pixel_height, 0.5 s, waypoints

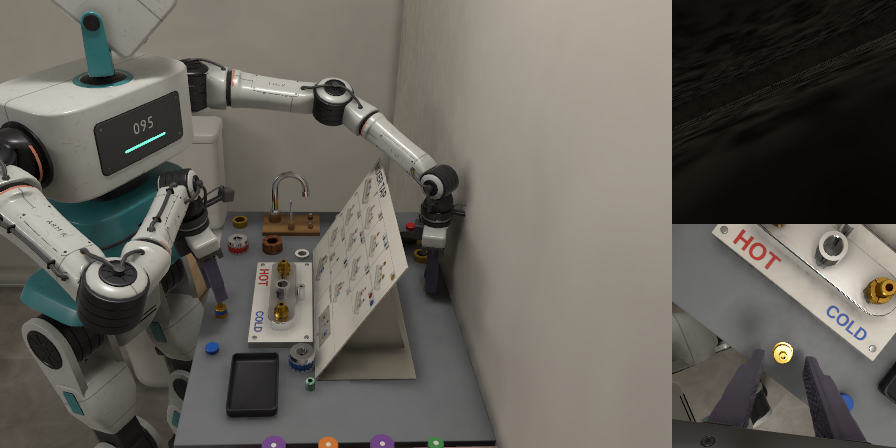R -227 764 952, 16 98 11, 53 0 -85, 43. L 241 818 1057, 5 100 -1, -22 0 -98, 24. Base. Camera 840, 2 53 85, 100 -3 0

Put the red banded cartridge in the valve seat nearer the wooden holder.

L413210208502517508494 B500500500
